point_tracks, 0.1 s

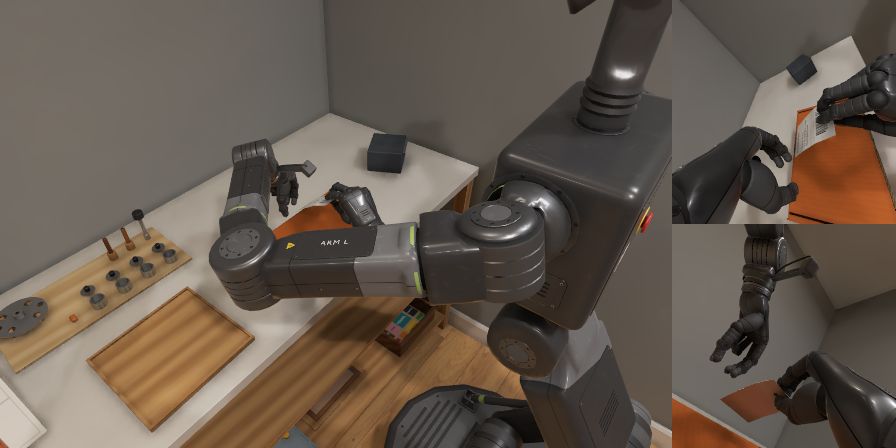R -8 -60 1084, -49 -26 83, -26 -87 -43, 0, tips 15 42 124, 23 53 125, 7 53 124, -10 43 55, -22 42 51. L -115 -44 1076, 5 76 65, -18 65 -74, 29, tips 15 -25 124, 24 -69 126, 6 -69 125, -10 -40 66, -22 -39 60. Base. Camera 1639, -5 -76 -64
0: (358.4, 209.8, 0.985)
1: (332.6, 201.6, 1.089)
2: (330.4, 194.1, 1.080)
3: (0.015, 0.042, 0.124)
4: (0.023, 0.053, 0.125)
5: (0.007, 0.053, 0.124)
6: (-0.010, 0.043, 0.055)
7: (-0.022, 0.042, 0.051)
10: (280.4, 162.1, 0.998)
11: (283.9, 211.1, 1.058)
12: (289.2, 198.5, 1.094)
13: (0.015, -0.025, 0.124)
14: (0.024, -0.069, 0.126)
15: (0.006, -0.069, 0.125)
16: (-0.010, -0.040, 0.066)
17: (-0.022, -0.039, 0.060)
base: (0.000, 0.000, 0.000)

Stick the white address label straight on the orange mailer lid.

0: (354.7, 219.1, 0.996)
1: (332.5, 207.3, 1.102)
2: (330.0, 200.2, 1.093)
3: (0.016, 0.050, 0.121)
4: (0.022, 0.048, 0.123)
5: (0.006, 0.047, 0.121)
6: (-0.011, 0.042, 0.056)
10: (280.2, 162.2, 0.998)
11: (283.8, 211.2, 1.058)
12: (289.1, 198.6, 1.094)
15: (0.006, -0.069, 0.126)
16: (-0.010, -0.040, 0.067)
17: (-0.021, -0.038, 0.060)
